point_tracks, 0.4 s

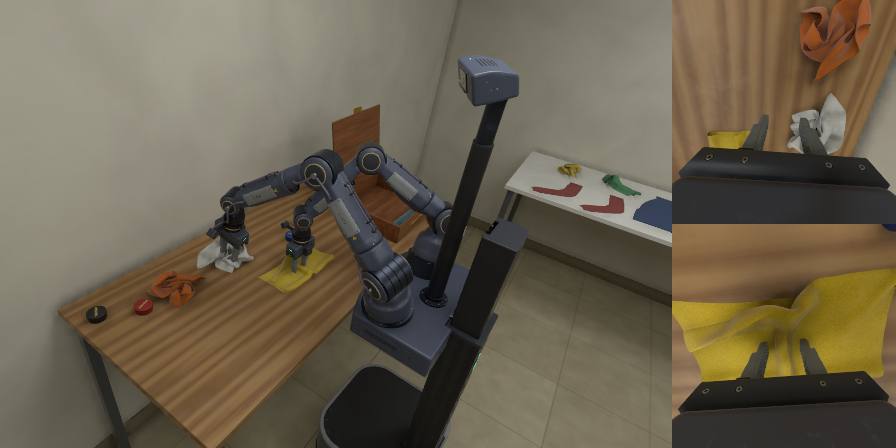R -141 159 1539, -11 83 55, 58 -39 71, 45. L -354 97 1340, -24 75 62, -78 -53 34, 44. Base. Camera 1006, 11 -83 -55
0: (300.1, 239.5, 1.473)
1: (292.4, 269.0, 1.516)
2: (303.4, 261.0, 1.562)
10: (231.1, 225.5, 1.266)
11: (221.5, 247.1, 1.351)
12: (234.7, 257.9, 1.330)
base: (0.000, 0.000, 0.000)

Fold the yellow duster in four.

0: (301.1, 240.6, 1.473)
1: (294.5, 269.3, 1.520)
2: (303.5, 262.8, 1.558)
10: (231.1, 225.5, 1.266)
11: (221.5, 247.1, 1.351)
12: (234.6, 257.8, 1.330)
